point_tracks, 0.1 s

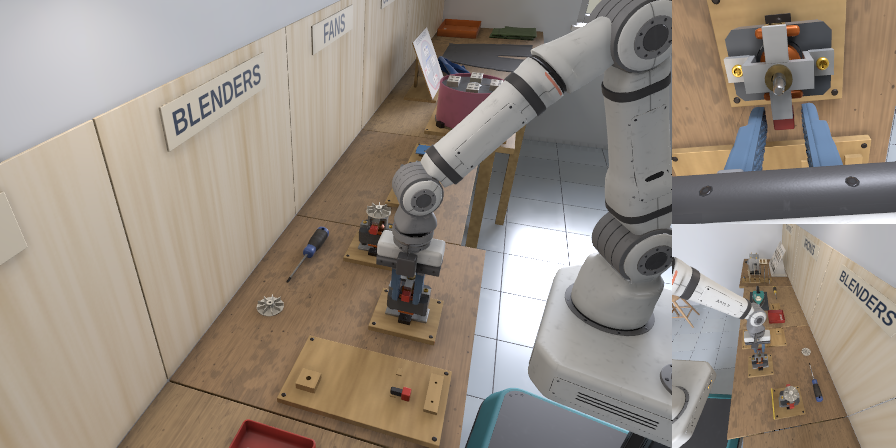R 131 131 901, 0 84 55, 95 18 -27, 28. Camera 695, 0 -84 -55
0: (410.8, 240.6, 0.836)
1: (392.7, 290.6, 0.908)
2: (418.0, 296.1, 0.895)

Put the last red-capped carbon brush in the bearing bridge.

0: (411.1, 236.9, 0.832)
1: (392.9, 287.4, 0.903)
2: (418.3, 292.9, 0.891)
